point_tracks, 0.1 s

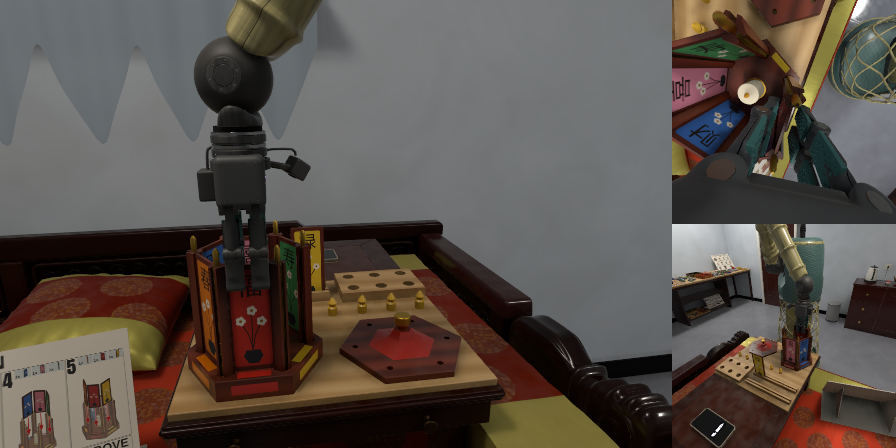R -111 59 537, 2 97 25, 16 25 -96, 24. Base. Camera 599, -1 -97 -25
0: (240.4, 175.1, 0.507)
1: (248.0, 263.8, 0.558)
2: (246.7, 276.1, 0.516)
base: (0.000, 0.000, 0.000)

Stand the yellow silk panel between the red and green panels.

0: (239.4, 158.8, 0.503)
1: (247.1, 249.6, 0.554)
2: (245.7, 260.9, 0.512)
